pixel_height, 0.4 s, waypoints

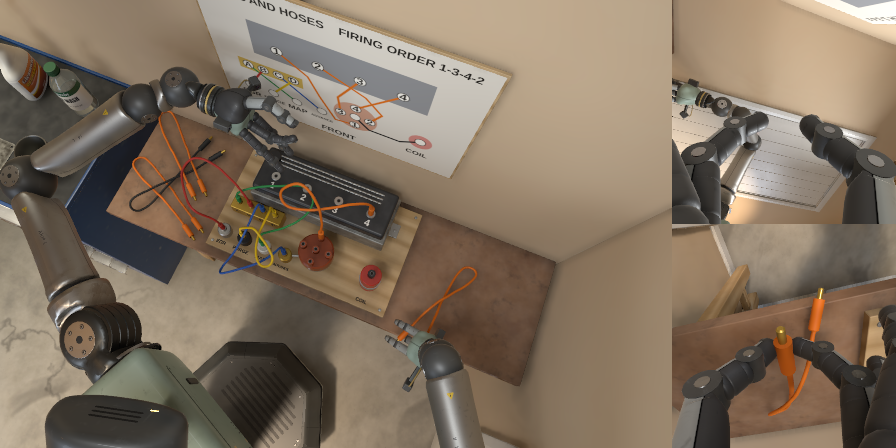R 206 1208 54, 3 99 13, -86 -4 51, 8, tips 0 -14 144, 23 81 144, 0 12 146, -23 80 144. L -91 815 436, 92 1 -39, 10 -97 21, 25, tips 0 22 145, 23 -101 130, 0 -21 147, -23 -101 131. Base. Camera 1309, 0 96 29, 100 0 0

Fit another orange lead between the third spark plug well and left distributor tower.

R424337174524435493492t500518491i500497501m500470483r500498501 L331166502539500468499t500500499i500499499m500500500r500498498 B500500500
